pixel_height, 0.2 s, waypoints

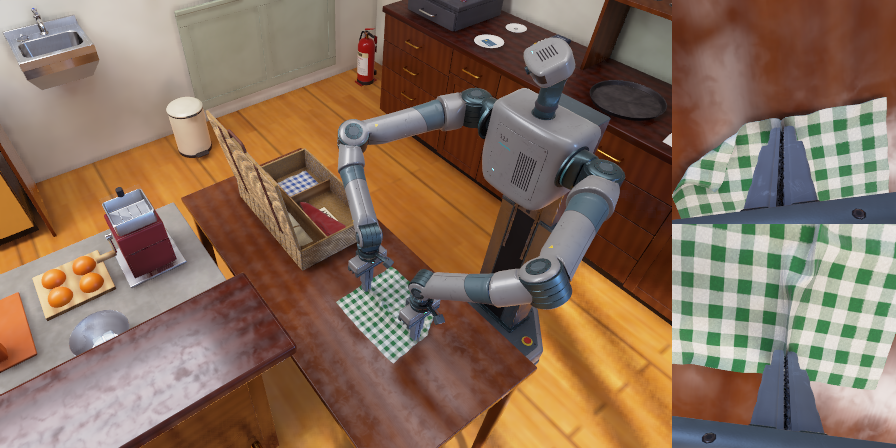R 87 1380 1046, 0 100 0, -79 0 -61, 2. L 234 1380 852, 0 100 -1, -79 0 -61, 2. Base. Camera 1403, -1 71 70, 100 1 0

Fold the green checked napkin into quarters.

R365284028500500500503 L414333028500500500503 B500500500
